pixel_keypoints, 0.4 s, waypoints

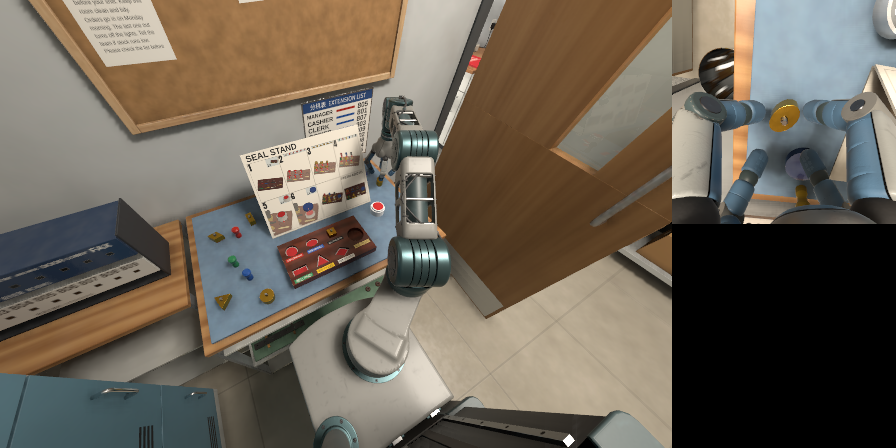R 194 -224 954, 0 61 79, -99 -13 10, 57, tips 0 -38 157, 38 0 158, 0 38 157, -38 0 157. Base. Head -26 52. Camera 694, 0 -61 -79

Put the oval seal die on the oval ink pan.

R548391523550428521535426520t500505500i495500500m500496500r505500500 B500500500
